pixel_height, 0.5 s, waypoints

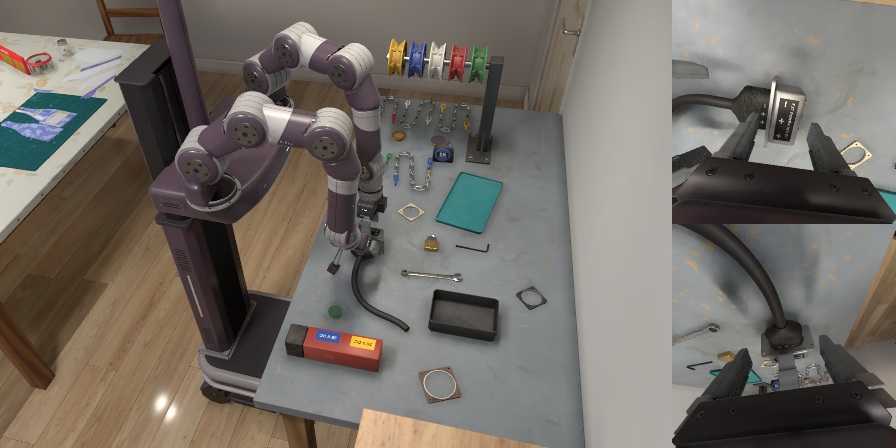R 17 1109 1060, 19 82 54, -94 -1 34, 94. L 54 1124 1152, -1 100 0, 34 0 94, 68. Base. Camera 1204, -3 69 72, 100 4 0

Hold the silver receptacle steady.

L368232055 B500500500
